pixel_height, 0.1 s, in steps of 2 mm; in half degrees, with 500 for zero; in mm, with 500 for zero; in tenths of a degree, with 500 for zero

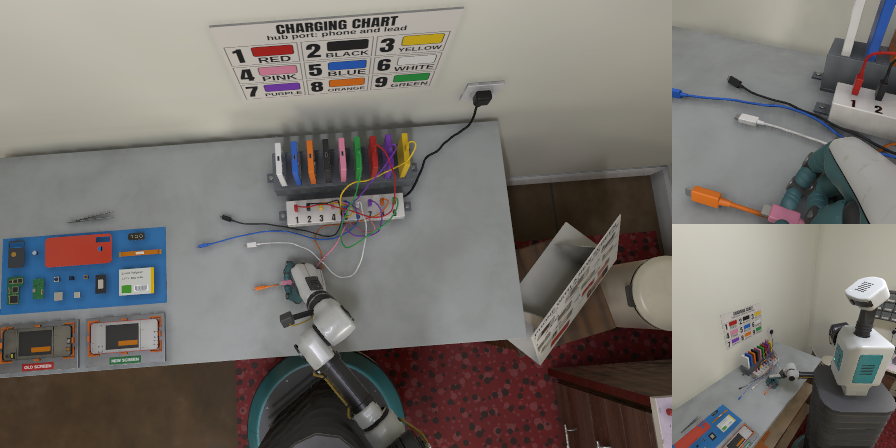R -137 1275 70, -52 86 -4, -10 -2 99, 1, tips 18 35 106, 18 57 107, 6 44 64, -10 42 57, -22 41 52. Base. Camera 2091, -1 99 17, 100 1 0

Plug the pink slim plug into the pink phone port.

R285282410500500500499t501513494i502490495m500501499r500500500l500501499 B500500500
